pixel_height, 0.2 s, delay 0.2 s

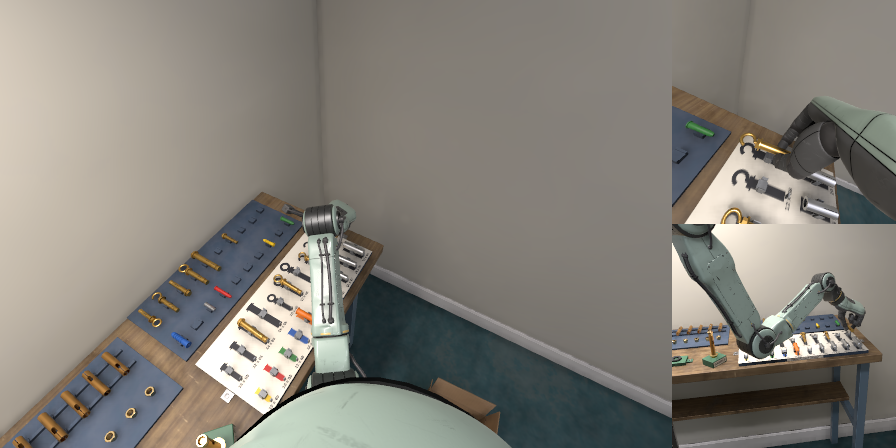R -22 729 603, -18 97 17, 54 -4 84, 0, tips 19 42 148, 22 69 150, 9 54 76, -14 51 67. Base. Camera 790, 0 76 65, 100 0 0

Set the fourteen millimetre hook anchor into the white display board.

R328231054501502500499t503514496i502486495m500499500r500499501 B500500500
